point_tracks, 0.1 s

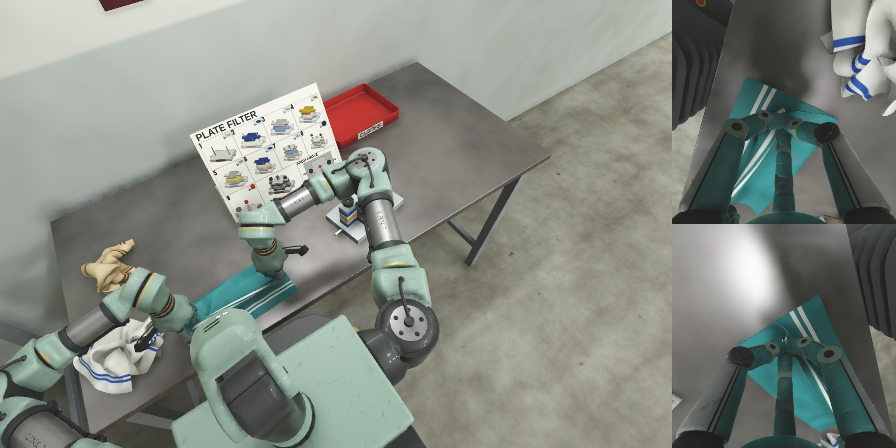R -166 139 979, 5 56 82, -45 75 -48, 1, tips 0 -6 147, 7 6 146, -8 6 146. L -382 270 903, 5 57 82, -100 7 1, 0, tips 0 5 146, 9 -1 143, -6 -3 145. Base. Camera 913, -5 -57 -82
0: (267.1, 251.1, 0.880)
1: (278.2, 269.2, 0.984)
2: (274.2, 275.3, 0.974)
3: (0.000, -0.006, 0.147)
4: (0.007, 0.006, 0.146)
5: (-0.008, 0.006, 0.146)
10: (167.4, 309.9, 0.804)
11: (184.1, 327.0, 0.903)
12: (191.8, 326.5, 0.903)
13: (0.000, 0.005, 0.146)
14: (0.009, -0.001, 0.143)
15: (-0.006, -0.003, 0.145)
base: (0.000, 0.000, 0.000)

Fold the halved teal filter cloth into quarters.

0: (268.6, 253.8, 0.881)
1: (283.6, 265.4, 0.996)
2: (271.4, 284.2, 0.964)
3: (0.000, 0.027, 0.122)
4: (-0.028, -0.016, 0.110)
5: (0.027, -0.016, 0.111)
10: (169.1, 312.9, 0.803)
11: (178.3, 330.2, 0.902)
12: (200.7, 328.8, 0.901)
13: (0.000, -0.024, 0.124)
14: (-0.023, 0.013, 0.115)
15: (0.028, 0.016, 0.111)
